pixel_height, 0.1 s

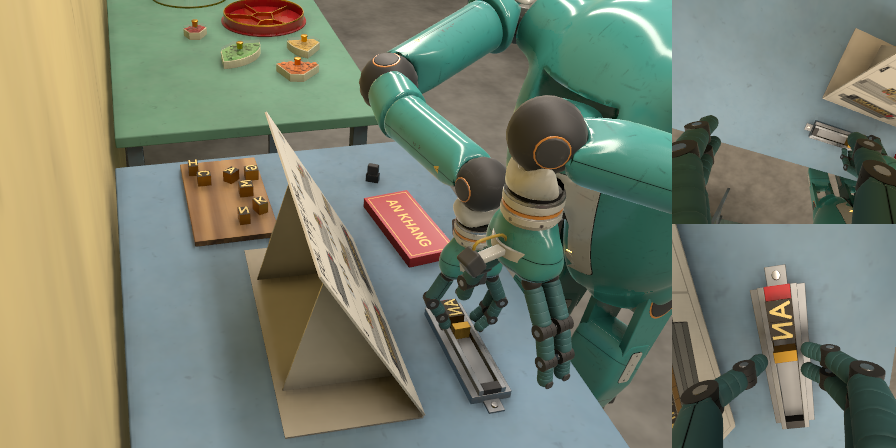R 211 787 908, 0 100 1, 99 0 17, 33, tips 0 -25 146, 12 25 147, -12 25 146. L 204 582 659, 0 100 0, -50 0 86, 126, tips 0 75 145, 12 -74 147, -12 -74 147. Base. Camera 836, 2 57 82, 100 -3 0

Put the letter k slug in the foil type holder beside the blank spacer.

R460301071499503499501t500500500i500499500m500500501 L506326255 B500500500
